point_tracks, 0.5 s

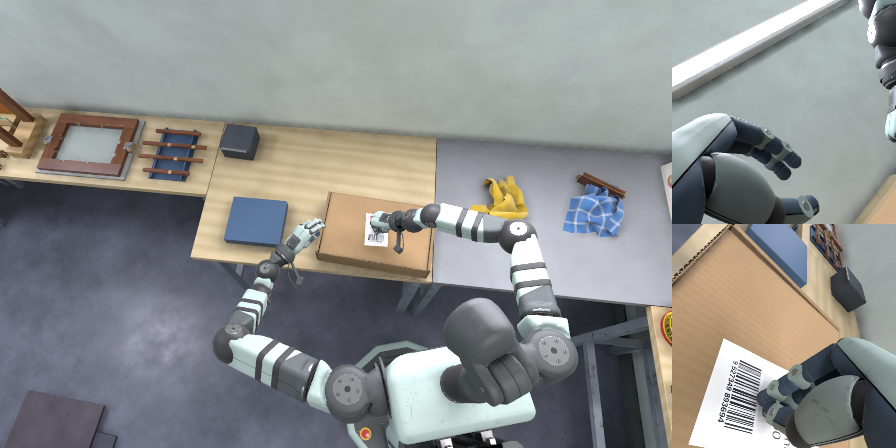R 142 23 1391, 3 38 93, -86 -45 21, 0, tips 12 37 101, 21 41 105, 4 40 105, -9 35 50. L -51 18 1275, 60 -32 73, -33 74 59, 24, tips 12 -21 105, 20 -57 106, 5 -57 105, -8 -34 55. Base. Camera 1397, -4 -38 -92
0: (380.0, 215.7, 1.280)
1: (380.1, 231.2, 1.389)
2: (374.8, 228.5, 1.393)
3: (0.012, 0.037, 0.101)
4: (0.021, 0.041, 0.105)
5: (0.004, 0.040, 0.105)
6: (-0.009, 0.035, 0.050)
10: (291.8, 242.7, 1.187)
11: (316.0, 233.9, 1.288)
12: (320.4, 223.5, 1.262)
13: (0.012, -0.021, 0.105)
14: (0.020, -0.057, 0.106)
15: (0.005, -0.057, 0.105)
16: (-0.008, -0.034, 0.055)
base: (0.000, 0.000, 0.000)

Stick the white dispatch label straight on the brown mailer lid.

0: (378.9, 223.3, 1.273)
1: (379.2, 238.3, 1.382)
2: (373.9, 235.5, 1.386)
3: (0.013, 0.037, 0.102)
5: (0.003, 0.042, 0.106)
10: (291.8, 242.6, 1.187)
11: (316.0, 233.9, 1.288)
12: (320.4, 223.5, 1.263)
13: (0.012, -0.020, 0.105)
14: (0.019, -0.058, 0.105)
16: (-0.008, -0.035, 0.055)
